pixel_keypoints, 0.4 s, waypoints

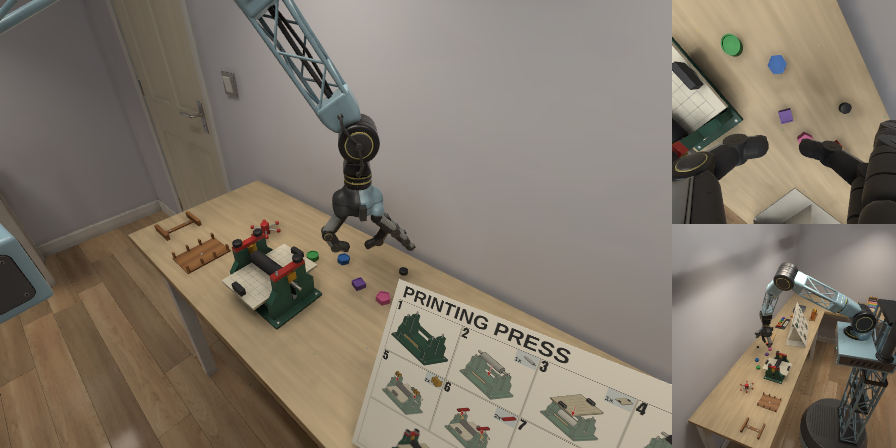R 52 59 824, 3 83 56, 99 -10 10, 36, tips 0 -31 158, 30 122 159, 0 28 160, -30 124 157. Base. Camera 640, -3 -83 -56

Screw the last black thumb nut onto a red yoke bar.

R539480533533547515543532546t500500500i500504496m500500500r500500500
